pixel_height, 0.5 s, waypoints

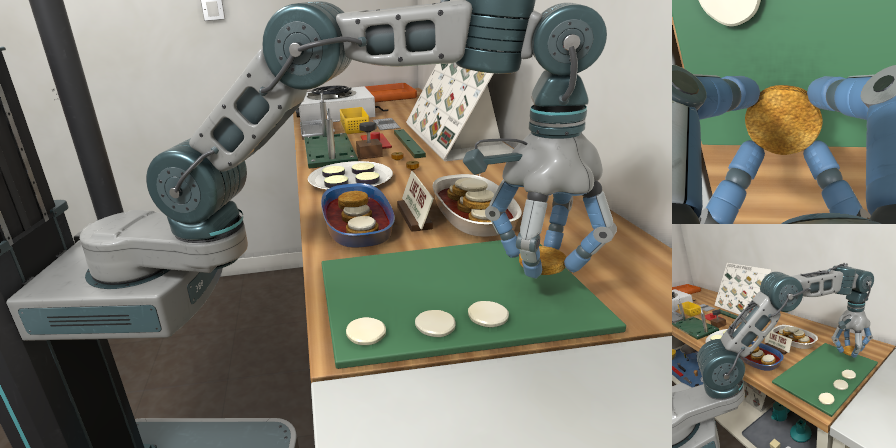R 244 319 560, 1 100 0, 62 0 78, 54, tips 0 -37 157, 37 0 157, 0 36 157, -36 0 157. Base. Camera 390, -3 42 91, 100 8 0

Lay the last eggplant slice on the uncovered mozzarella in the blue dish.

R411208084500500500496t500501500i497500499m499497499r503500499 B500500500
